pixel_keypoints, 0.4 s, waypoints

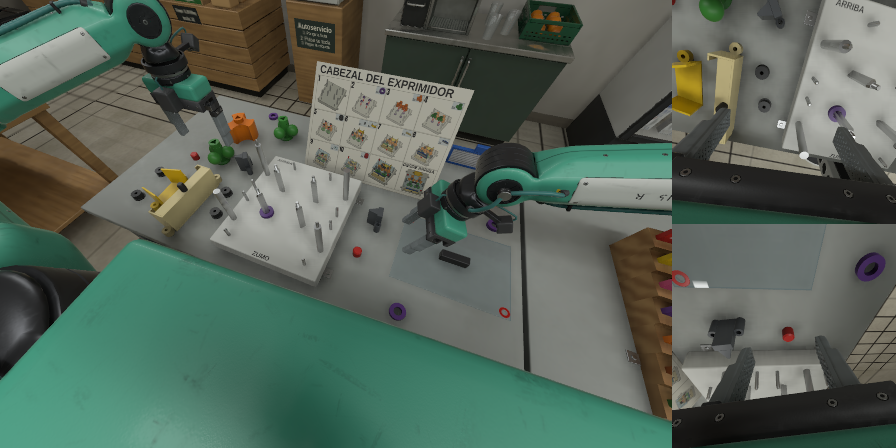R 159 21 504, -41 44 80, -15 83 -54, 65. L -297 -203 526, 0 55 84, 95 26 -18, 110. Base. Camera 1387, 0 -54 -84

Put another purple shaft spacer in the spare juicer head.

R665543558612545546616597550 L338279499
